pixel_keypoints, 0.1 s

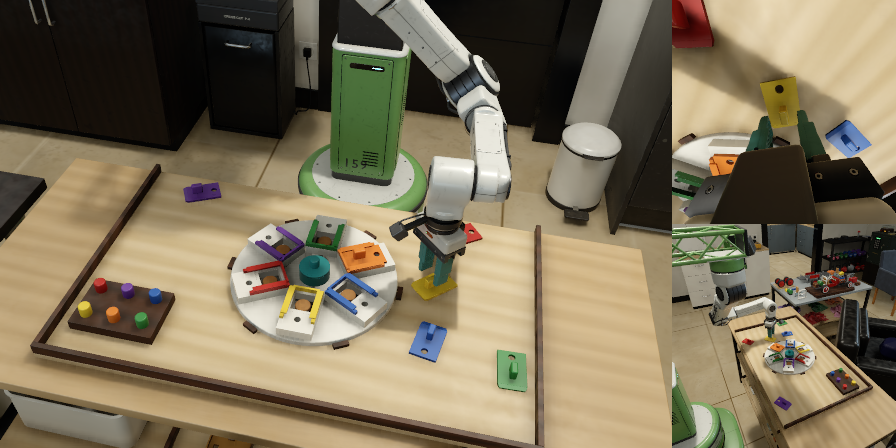R 187 90 1282, -3 74 67, 52 59 -62, 36. Base. Camera 986, 3 -74 -67

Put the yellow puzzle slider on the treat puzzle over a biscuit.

R603510510586564509603591509 B500500500
